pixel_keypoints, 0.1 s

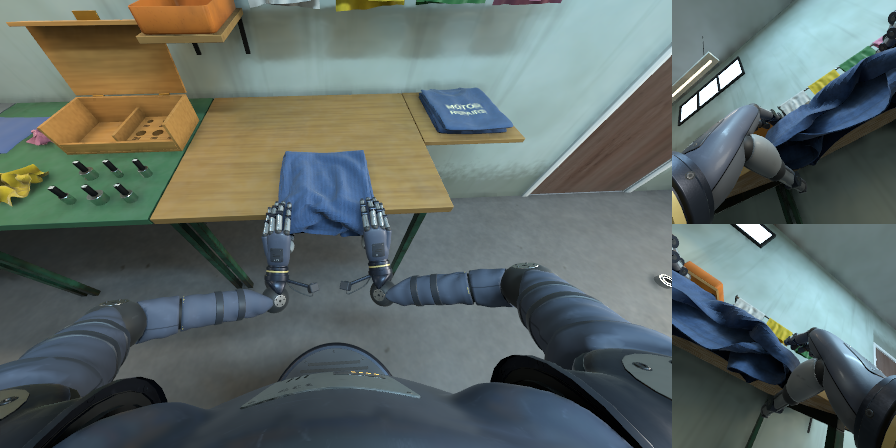R 82 -21 673, -15 -69 70, -3 -71 -70, 96, tips 15 -12 123, 21 105 124, 3 106 126, -13 107 122, -28 101 104. L -138 -10 666, 4 -70 71, -1 71 70, 96, tips 15 12 123, 21 -105 125, 4 -106 126, -13 -107 122, -28 -104 102. Base. Head -3 54. Camera 1318, 0 -58 -81

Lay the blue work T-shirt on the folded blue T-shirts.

R537533501525506497527467506t500500500i500500500m500500500r500500500l499503498 L444540501455511496450472506t500500500i500500500m500500500l501500500 B500500500 E500500
